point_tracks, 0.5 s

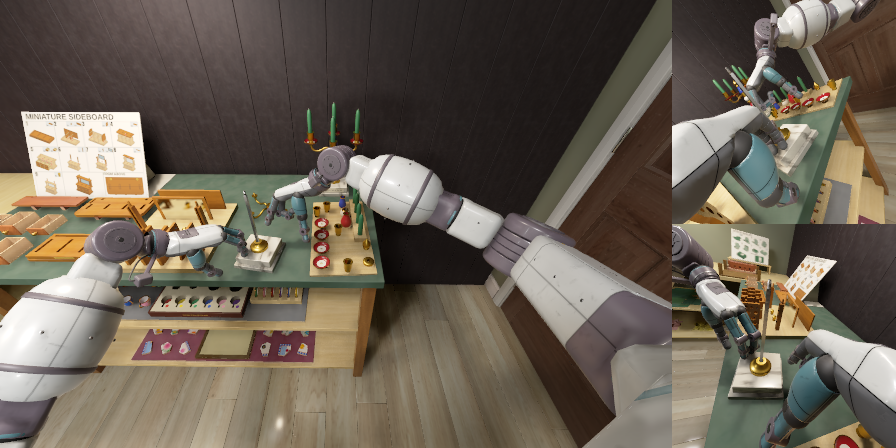R -147 13 741, -19 90 38, -87 -33 36, 84, tips 22 -13 152, 22 128 153, 9 54 92. L -295 102 695, 24 58 78, -69 66 -28, 61, tips 22 -17 153, 30 -99 155, 6 -99 154. Base. Head -24 40. Camera 565, 0 -77 -64
0: (290.1, 188.5, 0.695)
1: (299.7, 233.5, 0.722)
2: (271.7, 221.5, 0.760)
3: (0.022, -0.013, 0.152)
4: (0.022, 0.128, 0.153)
5: (0.009, 0.054, 0.092)
10: (200.2, 236.3, 0.602)
11: (216.5, 270.3, 0.683)
12: (240.3, 249.7, 0.706)
13: (0.022, -0.017, 0.153)
14: (0.030, -0.099, 0.155)
15: (0.006, -0.099, 0.154)
base: (0.000, 0.000, 0.000)
head: (-0.422, 0.690)

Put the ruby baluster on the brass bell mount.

0: (295.8, 184.9, 0.695)
1: (303.1, 229.6, 0.725)
2: (278.1, 218.0, 0.762)
3: (0.022, -0.005, 0.154)
4: (0.022, 0.121, 0.155)
10: (201.1, 237.1, 0.605)
11: (216.9, 271.1, 0.685)
12: (240.7, 250.8, 0.709)
15: (0.006, -0.097, 0.155)
